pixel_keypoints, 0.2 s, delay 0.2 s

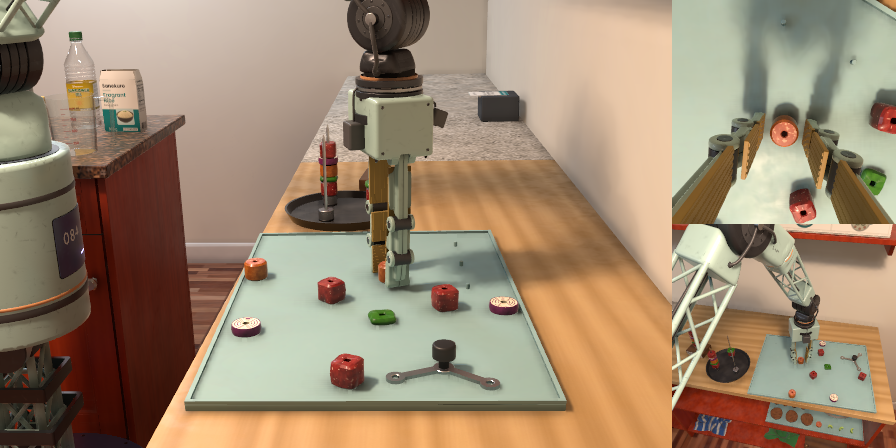R 76 54 1129, 2 95 30, 29 28 -91, 49. Base. Camera 1308, -3 -95 -30

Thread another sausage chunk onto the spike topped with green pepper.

R551431500546546492558561508 B500500500
